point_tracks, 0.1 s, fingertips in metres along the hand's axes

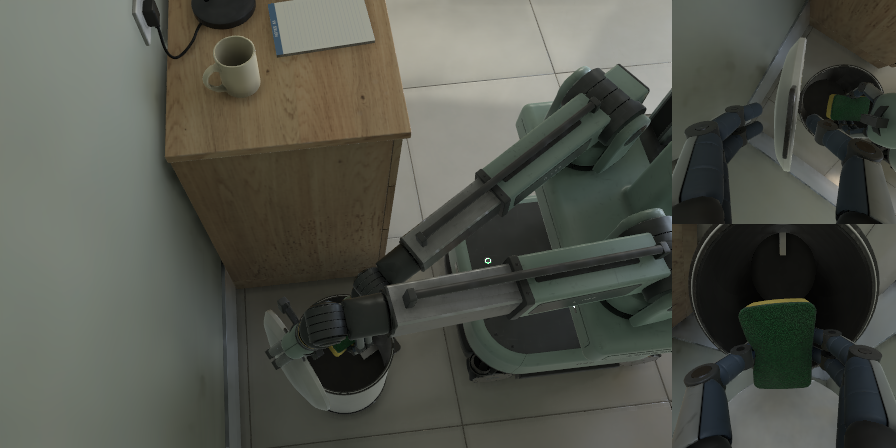R 25 261 1357, -20 55 81, 59 73 -36, 46, tips 0 -33 145, 12 30 146, -12 30 147. L -87 243 1142, -29 34 90, 79 -45 42, 48, tips 0 34 146, 12 -32 147, -12 -32 147. Camera 1735, -2 -43 -90
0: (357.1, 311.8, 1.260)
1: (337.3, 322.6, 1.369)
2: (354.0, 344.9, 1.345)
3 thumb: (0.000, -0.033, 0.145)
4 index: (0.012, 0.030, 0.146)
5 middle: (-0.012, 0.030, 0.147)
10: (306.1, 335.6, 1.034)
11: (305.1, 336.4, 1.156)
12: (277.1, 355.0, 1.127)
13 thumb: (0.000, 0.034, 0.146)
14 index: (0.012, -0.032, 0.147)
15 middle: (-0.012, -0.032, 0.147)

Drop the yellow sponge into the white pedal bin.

0: (357.1, 311.8, 1.260)
1: (334.4, 318.8, 1.373)
2: (357.0, 348.9, 1.341)
3 thumb: (0.000, -0.047, 0.145)
4 index: (0.012, 0.045, 0.147)
5 middle: (-0.012, 0.045, 0.147)
10: (306.1, 335.6, 1.034)
11: (305.3, 336.3, 1.156)
12: (277.0, 355.1, 1.127)
